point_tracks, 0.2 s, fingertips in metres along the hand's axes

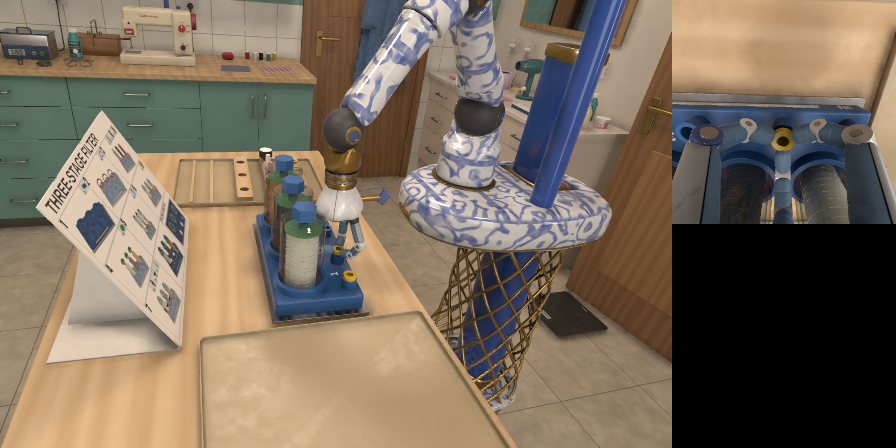R 2 57 904, -5 88 48, -23 46 -86, 20, tips 0 -20 132, 16 9 133, -14 7 132. Base. Camera 552, 9 -87 -49
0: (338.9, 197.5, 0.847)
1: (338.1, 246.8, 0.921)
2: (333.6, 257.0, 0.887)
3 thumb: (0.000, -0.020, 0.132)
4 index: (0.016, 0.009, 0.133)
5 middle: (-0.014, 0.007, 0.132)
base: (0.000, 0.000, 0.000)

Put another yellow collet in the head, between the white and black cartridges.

0: (338.9, 197.4, 0.847)
1: (337.2, 248.6, 0.915)
2: (334.4, 254.9, 0.894)
3 thumb: (0.000, -0.016, 0.130)
4 index: (0.014, 0.006, 0.131)
5 middle: (-0.012, 0.004, 0.130)
